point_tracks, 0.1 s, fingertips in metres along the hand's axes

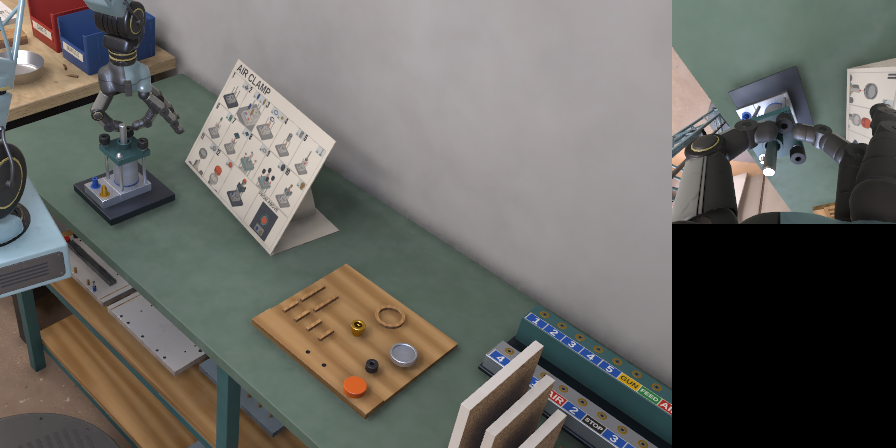R -486 -223 1880, -10 79 61, 94 -14 33, 16, tips 0 -20 158, 30 114 165, 0 19 160, -30 114 165. Camera 1187, 10 -78 -61
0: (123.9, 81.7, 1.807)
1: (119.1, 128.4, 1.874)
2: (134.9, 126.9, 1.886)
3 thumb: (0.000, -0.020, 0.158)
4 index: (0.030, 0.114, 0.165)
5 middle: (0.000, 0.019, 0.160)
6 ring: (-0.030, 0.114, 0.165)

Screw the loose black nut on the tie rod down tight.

0: (123.7, 81.7, 1.807)
1: (122.3, 127.7, 1.878)
2: (131.6, 127.5, 1.882)
3 thumb: (0.000, 0.003, 0.142)
4 index: (0.030, 0.106, 0.170)
5 middle: (0.000, -0.016, 0.134)
6 ring: (-0.030, 0.106, 0.170)
